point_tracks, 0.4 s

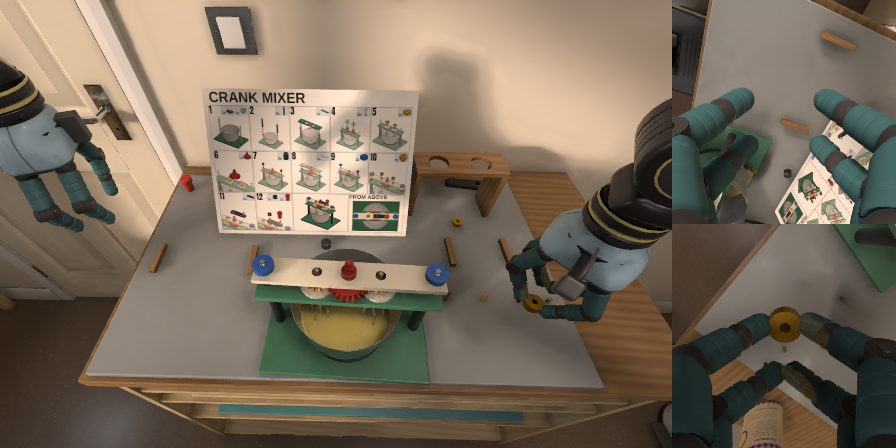R 261 87 401, 0 64 77, -69 -56 46, 15, tips 18 -15 130, 19 16 131, -19 7 128, -19 -6 128. L -323 -27 419, 0 64 77, -34 -72 60, 38, tips 19 27 131, 19 -27 131, -19 -27 131, -19 27 131. Base. Head 0 50. Camera 1429, 0 -64 -77
0: (604.2, 233.5, 0.308)
1: (555.7, 300.7, 0.393)
2: (528.3, 282.5, 0.409)
3: (0.018, -0.015, 0.130)
4: (0.019, 0.016, 0.131)
5: (-0.019, 0.007, 0.128)
6: (-0.019, -0.006, 0.128)
10: (22.2, 122.7, 0.327)
11: (93.7, 188.6, 0.437)
12: (88.2, 218.4, 0.402)
13: (0.019, 0.027, 0.131)
14: (0.019, -0.027, 0.131)
15: (-0.019, -0.027, 0.131)
16: (-0.019, 0.027, 0.131)
base: (0.000, 0.000, 0.000)
head: (0.002, 0.873)

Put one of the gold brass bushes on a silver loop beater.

0: (518.8, 191.7, 0.302)
1: (482.8, 265.9, 0.389)
2: (468.1, 255.9, 0.399)
3: (0.018, -0.005, 0.127)
4: (0.019, 0.002, 0.125)
5: (-0.019, 0.002, 0.126)
6: (-0.019, -0.001, 0.126)
10: (22.1, 122.5, 0.327)
11: (93.7, 188.5, 0.437)
12: (88.2, 218.1, 0.402)
